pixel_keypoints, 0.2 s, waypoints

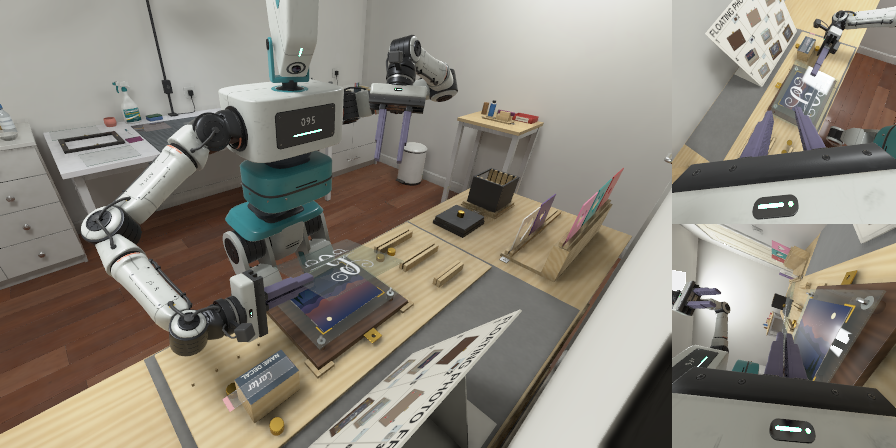R -66 128 738, 74 -24 63, 1 94 34, 4. L 124 -160 779, -16 99 -5, -97 -15 18, 40. Base. Camera 626, 3 -84 -53

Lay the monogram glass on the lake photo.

R415635465465597468464606468 L559325500 B500500500
